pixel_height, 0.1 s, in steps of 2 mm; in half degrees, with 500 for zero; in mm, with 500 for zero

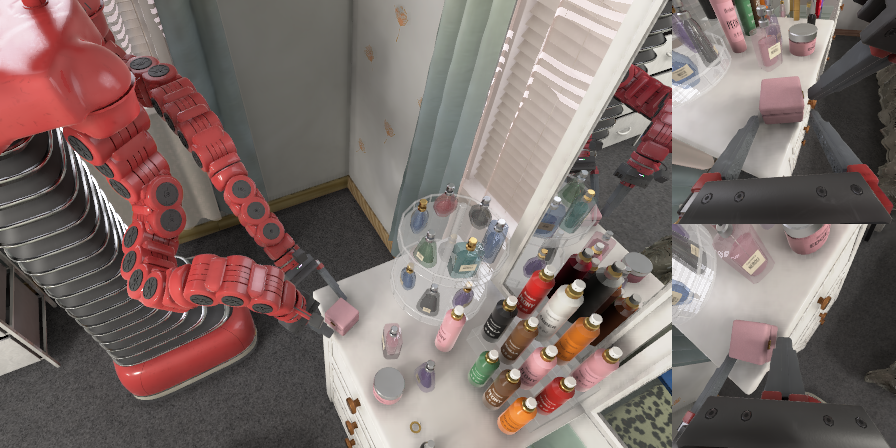R -26 929 428, 48 87 3, -57 34 -74, 0. L -19 942 493, 62 56 -55, -66 0 -75, 75. Camera 1726, 0 78 62, 100 1 0

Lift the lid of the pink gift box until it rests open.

R326330398 L330308391500500500500
